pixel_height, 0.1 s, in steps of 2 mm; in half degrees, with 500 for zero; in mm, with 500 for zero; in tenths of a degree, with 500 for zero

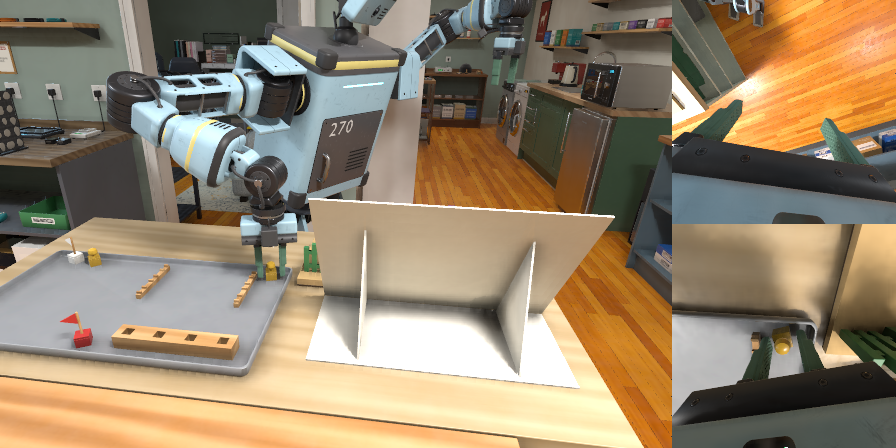R -133 453 797, 0 100 0, 99 0 16, 35. L 525 109 1402, 0 100 0, 68 0 73, 110. Base. Camera 1339, 0 40 92, 100 -1 0

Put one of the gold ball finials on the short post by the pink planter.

R271271441500500500500 L502079615
